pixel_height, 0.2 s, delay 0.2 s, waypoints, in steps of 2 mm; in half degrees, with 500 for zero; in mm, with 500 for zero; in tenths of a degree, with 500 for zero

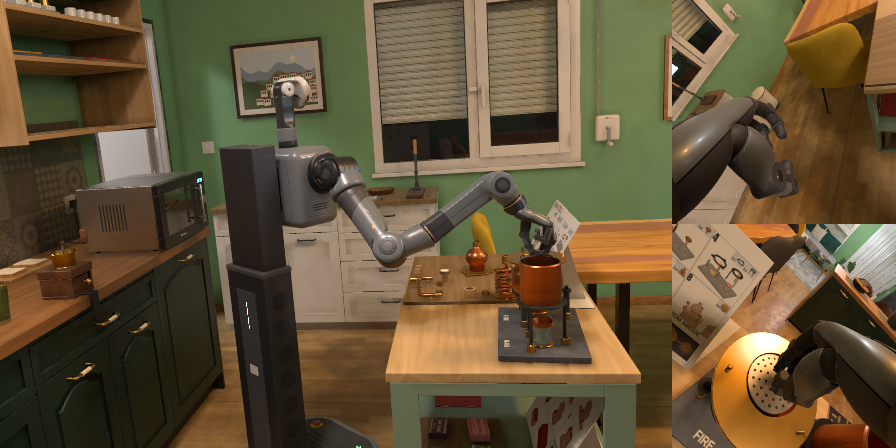R 526 462 1706, -2 100 -1, 100 1 -7, 7, tips 17 34 123, 25 58 125, 6 57 124, -14 43 56. L -42 407 2619, 0 100 0, -81 0 -59, 17, tips 17 -23 108, 26 -69 109, 6 -44 75, -13 -40 67. Base. Camera 1464, -2 20 98, 100 8 0

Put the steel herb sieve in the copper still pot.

R536252497500500500493t502514495i499491497m500493496r500500500 L333196528500500500501t500501500i500500500m500500499r500500499 B500500501
